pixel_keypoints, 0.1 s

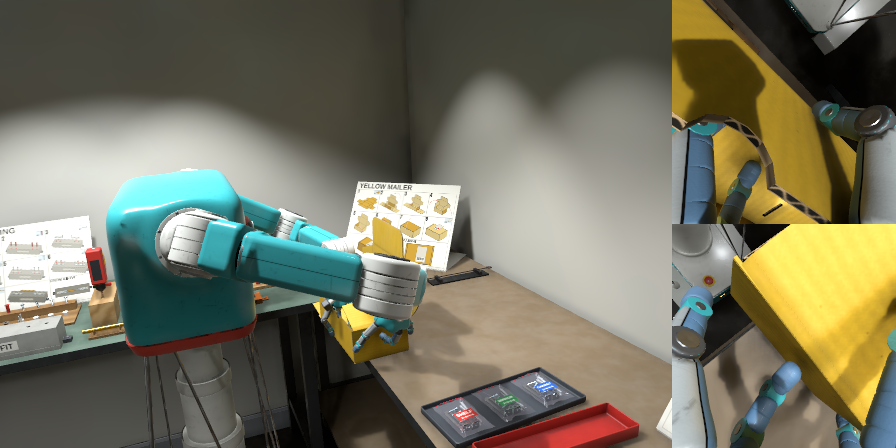R 111 271 1236, -17 75 64, 88 -17 44, 126, tips 0 -73 123, 102 0 103, 0 77 121, 7 0 111. L 26 277 1389, 10 96 26, -94 17 -28, 60, tips 0 37 123, 38 0 123, 0 -37 123, -38 0 123. Base. Camera 1461, -8 -96 -26

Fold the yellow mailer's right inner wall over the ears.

R551615510518683505569662496t500501500i499500501m500490504r500500500 L505598505497665506521657503t500490497i500500501m500499501r494500502 B500500500
